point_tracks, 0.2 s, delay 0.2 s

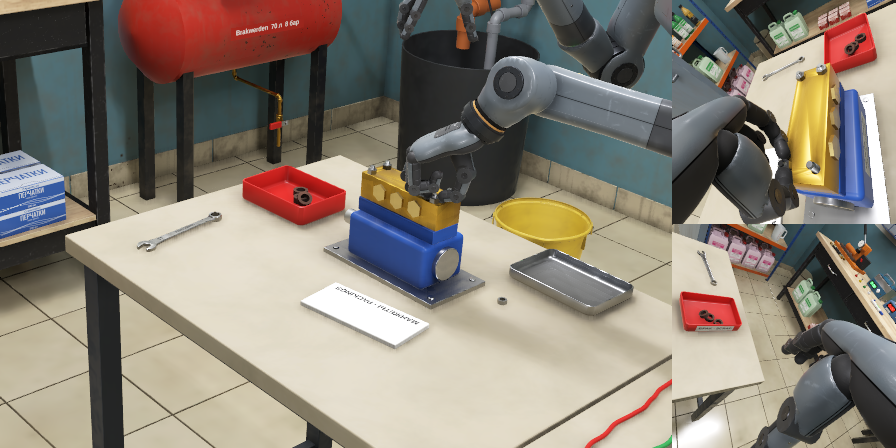R 180 -335 1960, -5 90 43, -100 -6 0, 96, tips 17 -13 122, 29 106 123, 6 107 125, -18 107 121. L 138 -32 1602, -5 90 43, 97 15 -20, 2, tips 18 -32 107, 25 -57 109, 6 -44 72, -13 -41 64. Base. Camera 787, 5 -90 -43
0: (444.3, -37.2, 1.908)
1: (470.8, 33.6, 1.959)
2: (404.6, 29.5, 1.960)
3: (0.017, -0.013, 0.122)
4: (0.029, 0.106, 0.123)
5: (0.006, 0.107, 0.125)
6: (-0.018, 0.107, 0.121)
10: (438.9, 121.9, 1.549)
11: (439.2, 201.7, 1.599)
12: (424.2, 199.6, 1.604)
13: (0.018, -0.032, 0.107)
14: (0.025, -0.057, 0.109)
15: (0.006, -0.044, 0.072)
16: (-0.013, -0.041, 0.064)
base: (0.000, 0.000, 0.000)

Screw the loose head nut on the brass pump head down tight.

0: (443.6, -36.9, 1.909)
1: (470.2, 33.8, 1.960)
2: (404.0, 29.8, 1.960)
10: (436.9, 122.2, 1.552)
11: (434.2, 203.7, 1.596)
12: (426.3, 198.4, 1.611)
13: (0.018, -0.039, 0.105)
14: (0.024, -0.050, 0.105)
15: (0.006, -0.044, 0.070)
16: (-0.013, -0.041, 0.062)
